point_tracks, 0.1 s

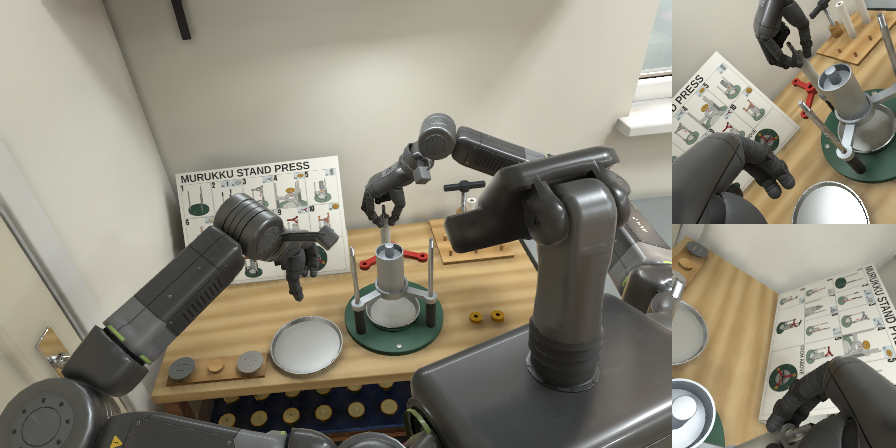R 108 -8 1001, 11 80 60, -97 -6 25, 10, tips 15 35 123, 23 57 124, 6 64 125, -10 43 56, -22 42 51. L -56 101 802, 11 81 58, -24 58 -78, 44, tips 15 -17 124, 23 -76 125, 6 -76 125, -10 -40 66, -22 -39 59. Base. Camera 794, -11 -81 -58
0: (382.0, 171.8, 0.930)
1: (391.3, 219.8, 0.997)
2: (377.5, 219.0, 1.005)
3: (0.015, 0.035, 0.123)
4: (0.023, 0.057, 0.124)
5: (0.006, 0.064, 0.125)
6: (-0.010, 0.043, 0.056)
7: (-0.022, 0.042, 0.051)
10: (291.7, 225.3, 0.733)
11: (297.3, 293.7, 0.777)
12: (307.9, 268.7, 0.827)
13: (0.015, -0.017, 0.124)
14: (0.023, -0.076, 0.125)
15: (0.006, -0.076, 0.125)
16: (-0.010, -0.040, 0.066)
17: (-0.022, -0.039, 0.059)
base: (0.000, 0.000, 0.000)

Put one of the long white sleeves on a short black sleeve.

0: (382.0, 172.4, 0.930)
1: (389.0, 220.2, 0.999)
2: (379.9, 219.6, 1.004)
3: (0.016, 0.047, 0.119)
4: (0.023, 0.054, 0.123)
5: (0.006, 0.053, 0.120)
6: (-0.011, 0.044, 0.055)
7: (-0.021, 0.041, 0.051)
10: (291.6, 225.4, 0.734)
11: (297.2, 293.8, 0.778)
12: (307.9, 268.8, 0.828)
14: (0.023, -0.077, 0.125)
15: (0.006, -0.077, 0.125)
